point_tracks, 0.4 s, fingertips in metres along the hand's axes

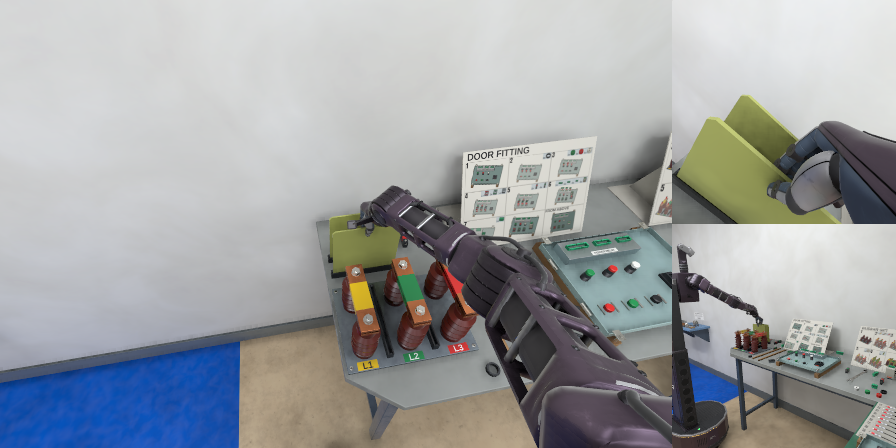R 79 16 828, 0 68 73, -18 -72 67, 0, tips 13 32 104, 20 43 105, 6 43 105, -8 34 49, -18 33 44. Base. Head -9 49. Camera 821, 0 -66 -75
0: (370.1, 194.2, 0.740)
1: (367.4, 232.5, 0.821)
2: (365.5, 226.6, 0.835)
3 thumb: (0.013, 0.032, 0.104)
4 index: (0.020, 0.043, 0.105)
5 middle: (0.006, 0.043, 0.105)
6 ring: (-0.008, 0.034, 0.049)
7 little: (-0.018, 0.033, 0.044)
base: (0.000, 0.000, 0.000)
head: (-0.151, 0.852)

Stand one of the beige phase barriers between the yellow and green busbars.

0: (370.5, 188.0, 0.726)
1: (367.8, 227.6, 0.807)
2: (365.8, 221.7, 0.820)
3 thumb: (0.017, 0.062, 0.087)
4 index: (0.016, 0.026, 0.097)
5 middle: (0.003, 0.030, 0.096)
7 little: (-0.017, 0.033, 0.044)
